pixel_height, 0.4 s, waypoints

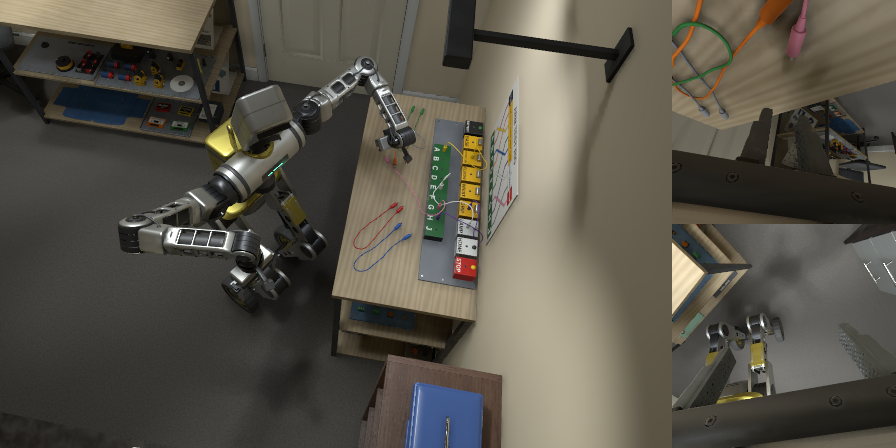R -185 1299 555, 0 100 0, -64 0 -77, 110. L 218 1560 1253, -28 80 54, -88 0 -47, 26. Base. Camera 1634, 2 87 49, 100 -3 0

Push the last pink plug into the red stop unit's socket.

R255280335 L384145076505499503500
